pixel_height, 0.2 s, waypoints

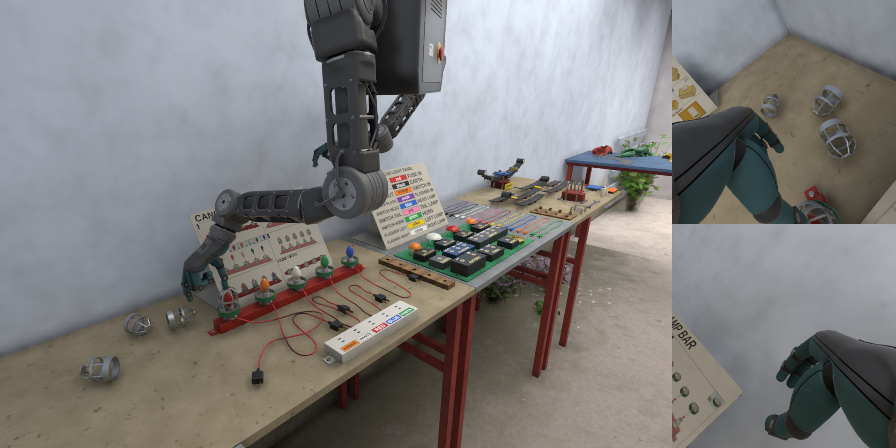R -51 262 1372, -56 82 12, -80 -58 17, 42, tips 15 18 124, 24 75 126, 6 75 125, -10 40 66. L -334 468 883, 4 100 5, 76 -6 65, 52, tips 11 0 124, 15 -89 126, 6 -43 74, -10 -40 66. Base. Camera 588, -1 32 95, 100 2 0

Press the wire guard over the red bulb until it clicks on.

R322167326500500500499t500500500m500501500r500501499 L207293111495498504482t514474499m500500500r500500499 B500500500
